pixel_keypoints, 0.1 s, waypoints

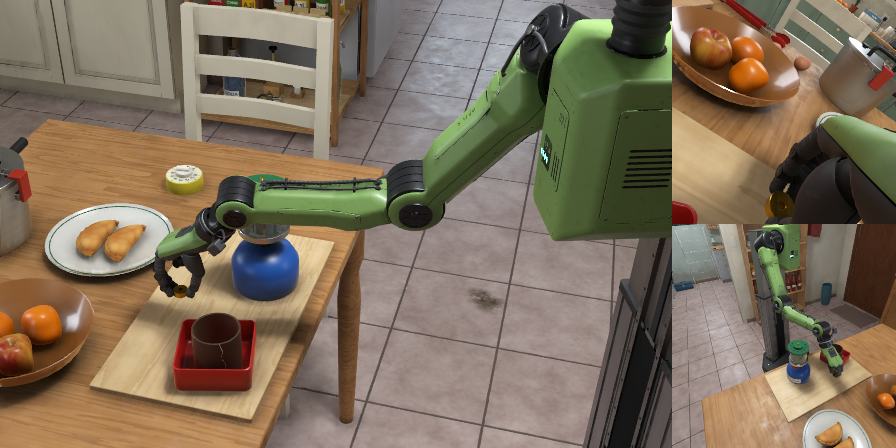R -269 113 1622, -3 83 56, -95 -20 23, 18, tips 15 30 124, 24 64 125, 6 64 125, -10 42 56. Base. Camera 1086, 1 -83 -56

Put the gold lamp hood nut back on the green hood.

R350502491362589493349585490t501511497i499493498m500496498r500500500 B500500500
